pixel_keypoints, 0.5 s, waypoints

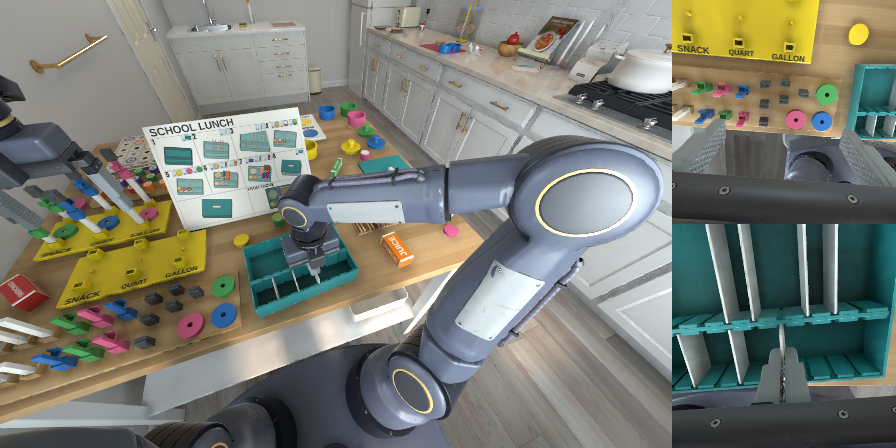R -52 108 539, 0 65 76, 92 -30 26, 2. L -396 -20 345, 0 66 75, 95 -24 21, 110. Base. Head -19 49. Camera 543, 0 -66 -75

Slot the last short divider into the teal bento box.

R474532545475574538481572534 L154368500 B500500500
